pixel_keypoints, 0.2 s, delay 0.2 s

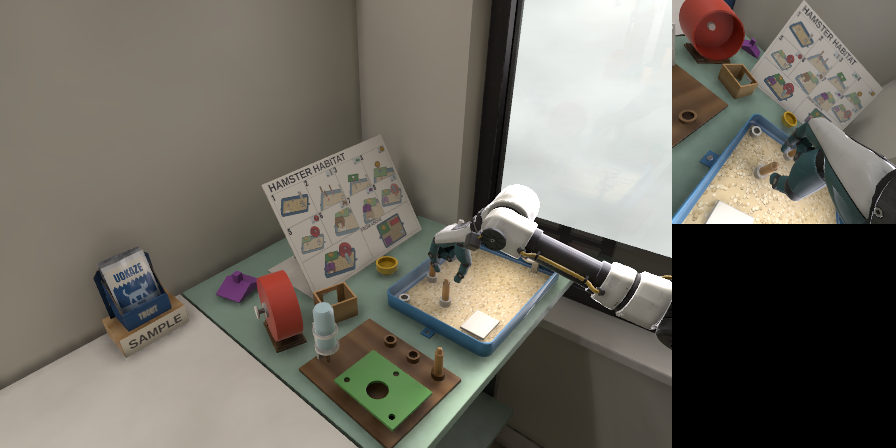R 240 103 961, 3 83 56, -71 -37 60, 21, tips 15 22 124, 15 72 125, 6 45 69, -10 41 63, -21 39 56. Base. Camera 689, -7 -86 -50

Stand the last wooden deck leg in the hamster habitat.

R615522398619605400599589408t500499500i500501500m500500503r500500503l500500502
